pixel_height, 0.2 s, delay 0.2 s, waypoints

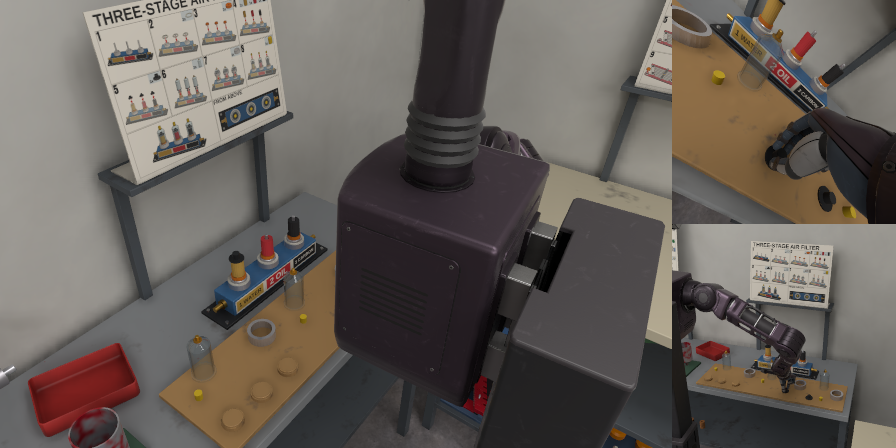R 67 814 888, 0 100 0, -76 0 66, 10, tips 13 29 105, 20 50 105, 5 52 105, -8 35 51, -18 34 46. Base. Camera 852, 1 58 82, 100 -2 0

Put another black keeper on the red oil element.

R333266091499500500490t501504499i499497500m501497499r500500500l500500500 B501501500
